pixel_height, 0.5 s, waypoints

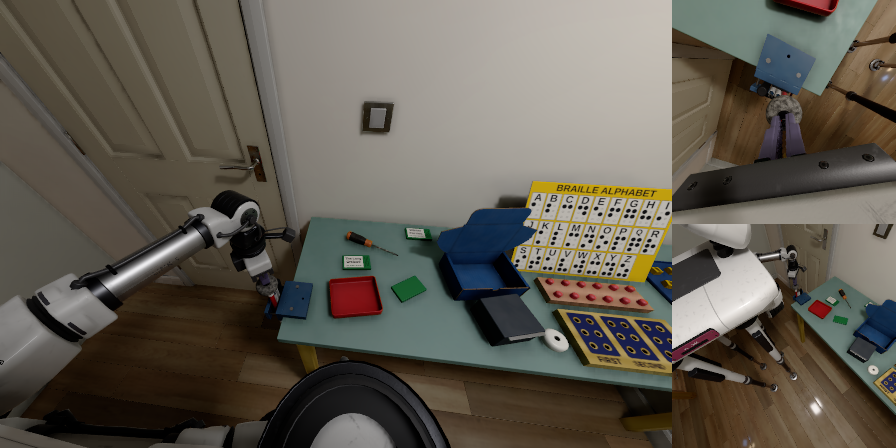R -183 495 311, 0 100 0, 51 0 -86, 7. Base. Camera 655, 0 70 71, 100 0 0

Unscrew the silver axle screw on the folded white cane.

R263276160499509500515 B500500500
